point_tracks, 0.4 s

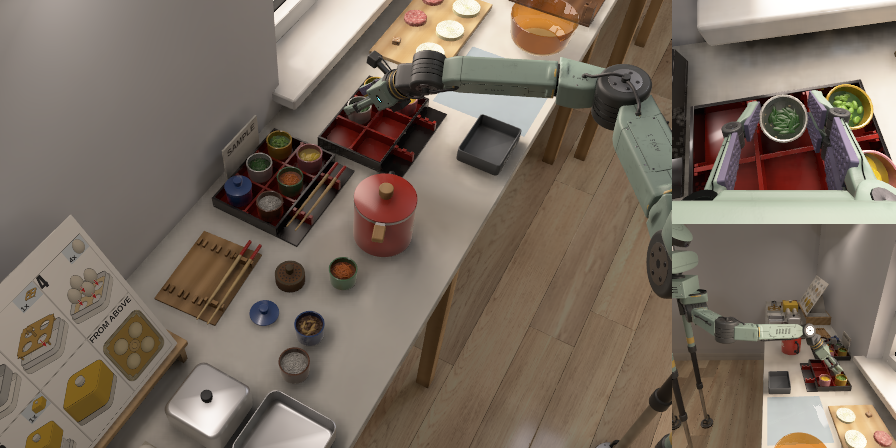R 54 -274 1715, -52 10 85, 65 -60 46, 53. Base. Camera 1247, 1 -61 -79
0: (390.4, 87.4, 1.613)
1: (348.8, 109.4, 1.698)
2: (369.7, 92.1, 1.732)
base: (0.000, 0.000, 0.000)

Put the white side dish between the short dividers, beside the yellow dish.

0: (390.3, 87.6, 1.613)
1: (346.5, 111.4, 1.694)
2: (371.8, 90.5, 1.735)
